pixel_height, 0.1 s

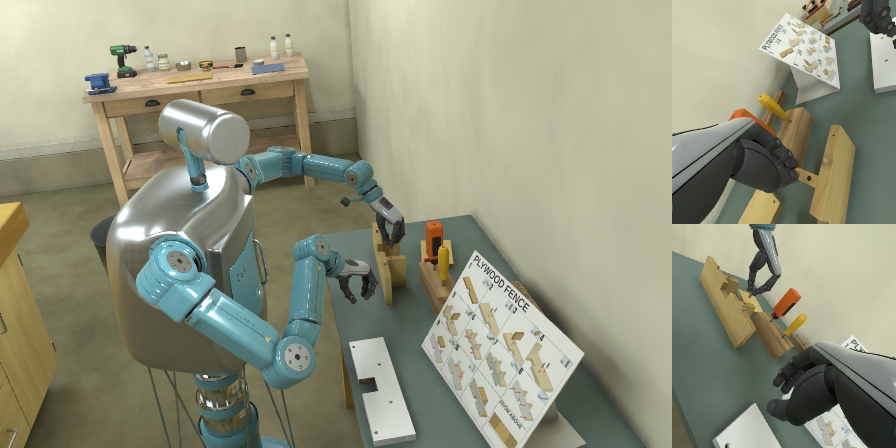R -11 895 1259, 9 100 3, 89 -9 46, 18, tips 15 30 124, 24 63 126, 6 63 125. L 93 898 1535, 0 100 0, -85 0 53, 0, tips 15 -39 125, 24 -53 126, 7 -51 125. Base. Camera 1055, -4 47 88, 100 8 0

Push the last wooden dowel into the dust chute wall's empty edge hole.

R358295161500500500501t500500500i500501500m500500500 L389245143500500501500t500496499i500502500m500501499 B500500500
